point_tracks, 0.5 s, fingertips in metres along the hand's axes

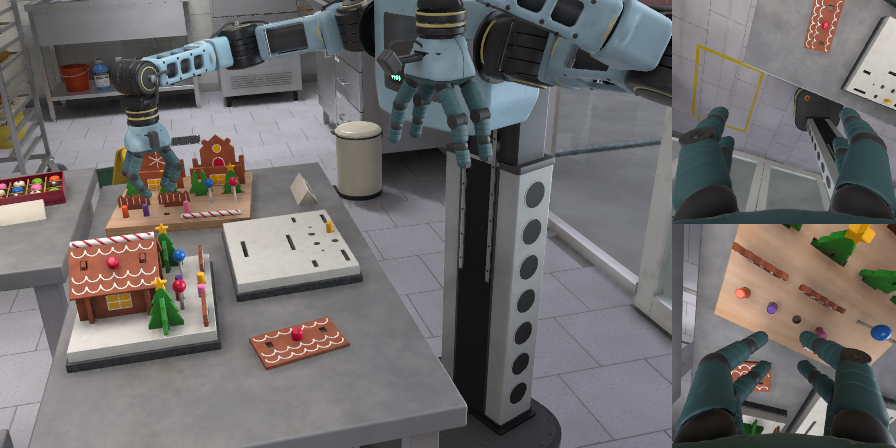R -365 -75 1350, 5 91 42, 83 -28 49, 32, tips 19 -24 131, 19 24 131, -19 23 131, -19 -23 131. L 131 -105 856, 4 91 41, -56 -32 77, 112, tips 19 66 131, 19 -66 131, -19 -66 131, -19 66 131. Base. Camera 563, -4 -91 -41
0: (144.2, 128.2, 1.300)
1: (142.1, 188.8, 1.337)
2: (166.6, 182.5, 1.362)
3 thumb: (0.019, -0.024, 0.131)
4 index: (0.019, 0.024, 0.131)
5 middle: (-0.019, 0.023, 0.131)
6 ring: (-0.019, -0.023, 0.131)
10: (439.1, 45.4, 0.807)
11: (404.4, 129.9, 0.907)
12: (473.8, 153.2, 0.806)
13 thumb: (0.019, 0.066, 0.131)
14 index: (0.019, -0.066, 0.131)
15 middle: (-0.019, -0.066, 0.131)
16 ring: (-0.019, 0.066, 0.131)
base: (0.000, 0.000, 0.000)

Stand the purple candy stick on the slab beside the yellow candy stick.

0: (135.9, 140.1, 1.319)
1: (133.7, 199.6, 1.355)
2: (157.7, 193.1, 1.382)
4 index: (0.019, 0.024, 0.132)
5 middle: (-0.019, 0.024, 0.131)
10: (439.3, 45.5, 0.807)
11: (404.5, 130.0, 0.907)
12: (474.0, 153.3, 0.806)
